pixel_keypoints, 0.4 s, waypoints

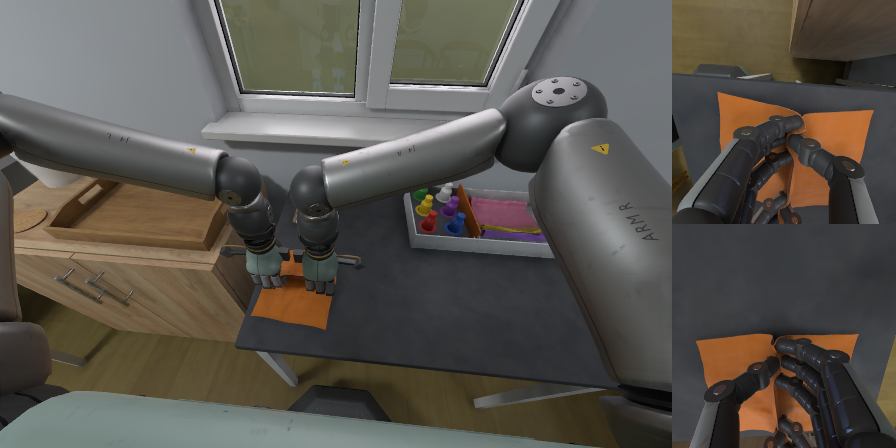R -33 151 582, 0 68 74, -9 73 -67, 0, tips 0 -14 142, 23 1 142, 0 3 146, -23 -7 143. L -155 141 591, -1 68 73, 10 -73 68, 0, tips 0 13 142, 23 10 142, 0 -3 146, -23 6 143. Base. Head 5 48. Camera 569, 0 -67 -75

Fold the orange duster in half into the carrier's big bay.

R484526419488567435486578433t500513495i500499500m500488495r500496498 L424518421437560436434570435t500489496i500500500m500510496r500504498 B500500500
